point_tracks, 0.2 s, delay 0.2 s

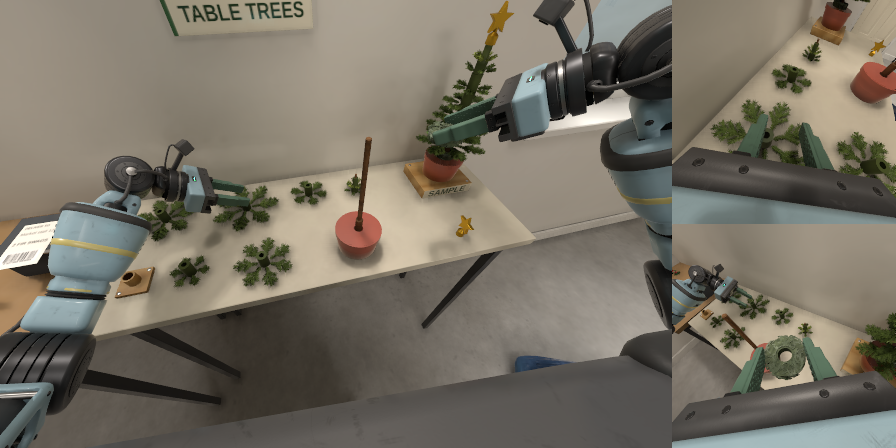R 180 -154 379, -67 5 74, 54 -64 54, 52. L -236 -72 586, 72 5 69, 49 67 -56, 44. Base. Head -8 50. Camera 1271, 0 -64 -77
0: (547.1, 92.6, 0.290)
1: (440.5, 137.0, 0.360)
2: (453.3, 118.0, 0.398)
10: (183.5, 186.1, 0.503)
11: (243.4, 201.9, 0.568)
12: (236.5, 186.4, 0.604)
base: (0.000, 0.000, 0.000)
head: (-0.138, 0.872)

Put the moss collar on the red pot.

0: (518.5, 66.6, 0.264)
1: (409.9, 122.5, 0.328)
2: (422.3, 103.1, 0.367)
10: (180.6, 187.2, 0.519)
11: (239.2, 201.9, 0.584)
12: (232.5, 186.9, 0.620)
